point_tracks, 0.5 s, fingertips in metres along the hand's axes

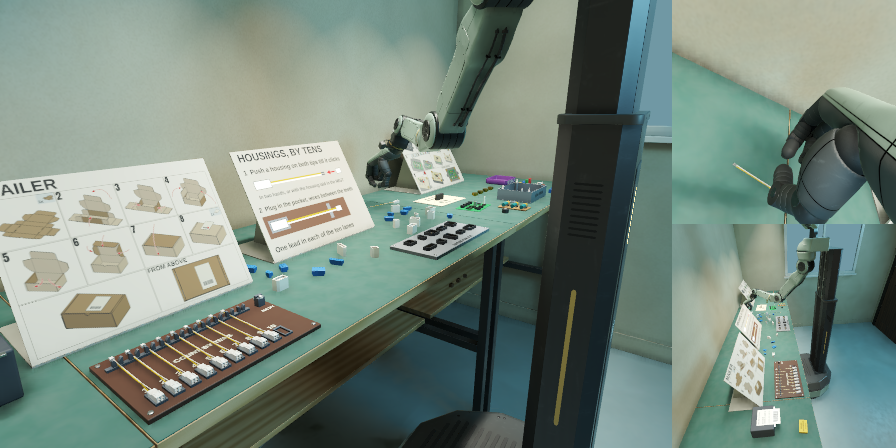R 159 -136 1655, 0 96 26, -55 -22 80, 1, tips 22 42 129, 24 72 131, 8 53 89, -13 48 80. Base. Camera 1157, -2 -96 -26
0: (377.6, 155.1, 1.623)
1: (378.7, 187.4, 1.646)
2: (375.2, 186.6, 1.663)
3 thumb: (0.022, 0.042, 0.129)
4 index: (0.024, 0.072, 0.131)
5 middle: (0.008, 0.053, 0.089)
6 ring: (-0.013, 0.048, 0.080)
base: (0.000, 0.000, 0.000)

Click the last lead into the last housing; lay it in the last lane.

0: (377.6, 167.4, 1.633)
1: (378.6, 199.3, 1.658)
2: (375.2, 198.3, 1.675)
base: (0.000, 0.000, -0.001)
